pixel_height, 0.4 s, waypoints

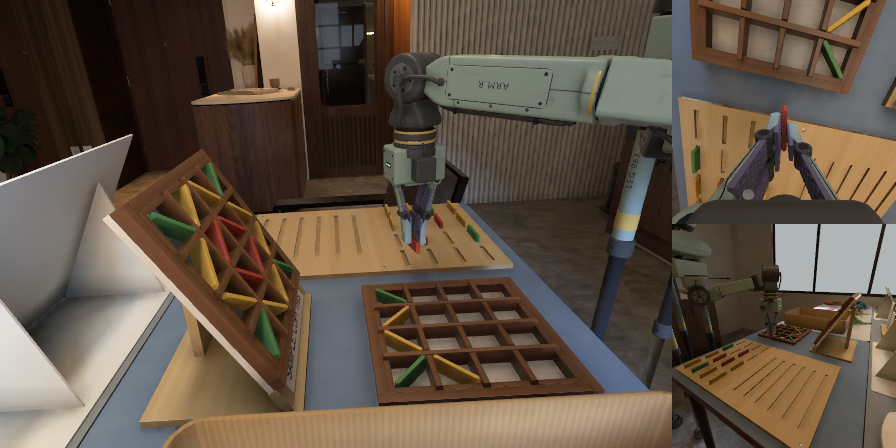R 114 275 617, 0 100 0, -97 0 -23, 6. Base. Camera 354, -2 38 92, 100 5 0

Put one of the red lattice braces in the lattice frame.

R436282077500456500494 B500500500
